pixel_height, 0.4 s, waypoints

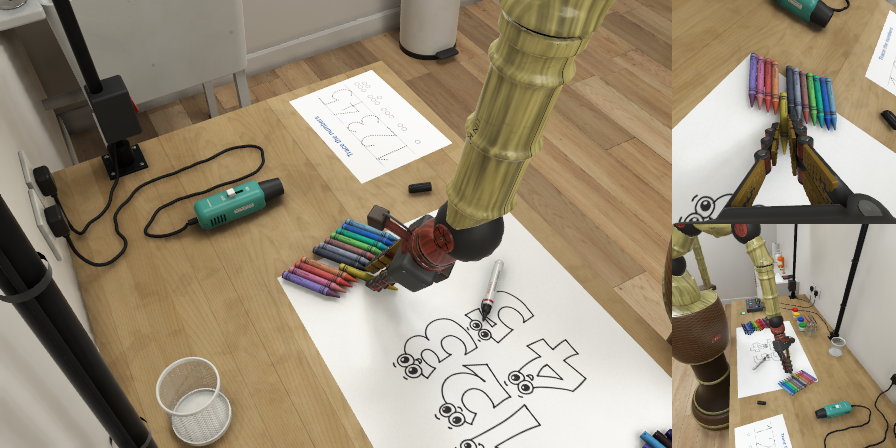R 32 809 608, -37 85 39, 45 -20 87, 12. Camera 835, -3 74 67, 100 4 0

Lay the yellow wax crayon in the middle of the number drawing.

R378271037500500500495
